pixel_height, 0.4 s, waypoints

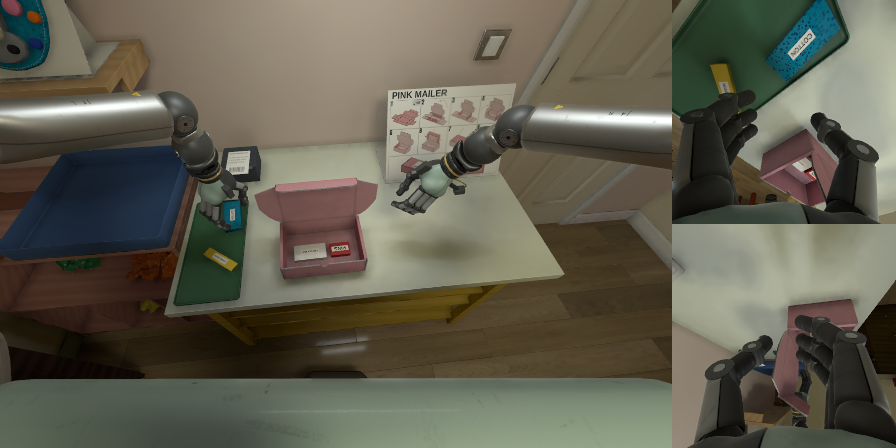R 180 558 473, -54 83 10, -4 9 -100, 26, tips 0 -23 145, 23 21 147, 0 21 147, -23 21 147. L -290 595 456, 2 100 3, 58 -4 81, 63, tips 0 41 145, 23 -40 146, 0 -39 146, -23 -40 147. Base. Head 0 55. Camera 715, 0 82 57, 100 0 0

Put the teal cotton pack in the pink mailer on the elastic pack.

R401197157500500500501t500499500i500500500m500500499r500500499 L225196101499559502504t500503500i500498500m500497500r500498500 B500500500 E499500
